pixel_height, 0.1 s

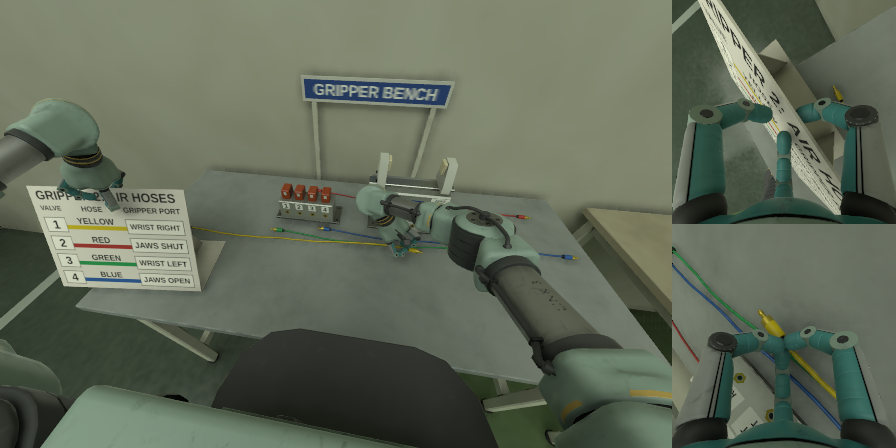R 234 593 448, 57 82 -9, -81 57 13, 2, tips 0 -8 130, 9 3 133, -8 2 133. L -604 385 450, -45 88 14, 18 -6 98, 29, tips 0 23 133, 20 -11 132, -20 -11 132. Base. Camera 625, 0 73 69, 100 0 0

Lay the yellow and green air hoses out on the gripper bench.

R406247033500500500498t500505498i488495490m514494490 L101195252500500500501t500501500i500500500m501500500 B500500500
